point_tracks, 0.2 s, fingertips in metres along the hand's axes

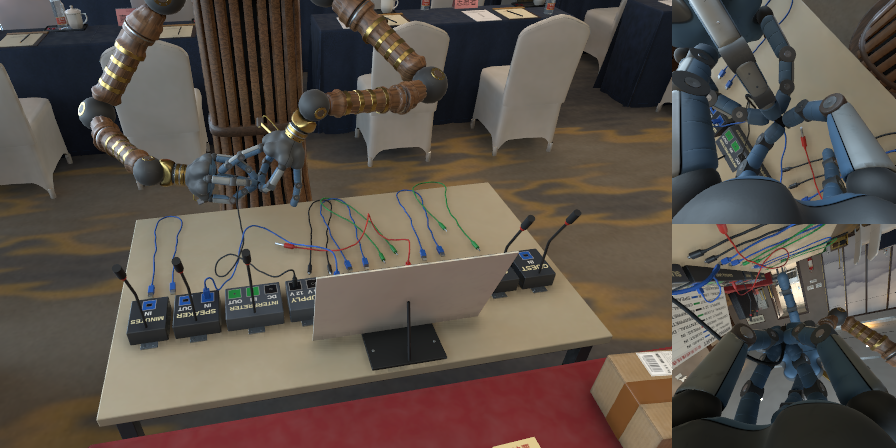R -237 -118 1444, 99 10 11, 11 -98 -13, 6, tips 0 -12 177, 11 -1 176, 1 13 177, -14 0 177. L -216 -107 1457, -56 72 40, -19 -58 79, 4, tips 0 11 162, 116 0 177, 0 -13 162, -116 0 177. Base. Camera 965, 0 -80 -60
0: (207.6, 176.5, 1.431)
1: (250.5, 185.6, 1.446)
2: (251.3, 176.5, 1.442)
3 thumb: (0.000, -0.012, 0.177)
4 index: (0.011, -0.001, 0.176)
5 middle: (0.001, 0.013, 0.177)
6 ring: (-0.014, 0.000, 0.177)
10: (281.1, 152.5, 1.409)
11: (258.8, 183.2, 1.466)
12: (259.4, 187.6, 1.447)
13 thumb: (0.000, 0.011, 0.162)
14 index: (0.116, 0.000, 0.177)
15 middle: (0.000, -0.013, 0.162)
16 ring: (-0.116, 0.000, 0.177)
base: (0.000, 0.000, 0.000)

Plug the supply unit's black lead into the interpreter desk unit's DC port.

0: (207.6, 176.5, 1.429)
1: (250.6, 184.6, 1.444)
2: (251.3, 177.5, 1.441)
3 thumb: (0.000, 0.008, 0.163)
4 index: (-0.015, -0.001, 0.157)
5 middle: (-0.002, -0.018, 0.154)
6 ring: (0.017, 0.001, 0.155)
10: (281.0, 152.6, 1.410)
11: (258.7, 183.6, 1.465)
12: (259.3, 187.3, 1.450)
13 thumb: (0.000, -0.002, 0.151)
14 index: (0.115, 0.000, 0.177)
15 middle: (0.001, 0.008, 0.145)
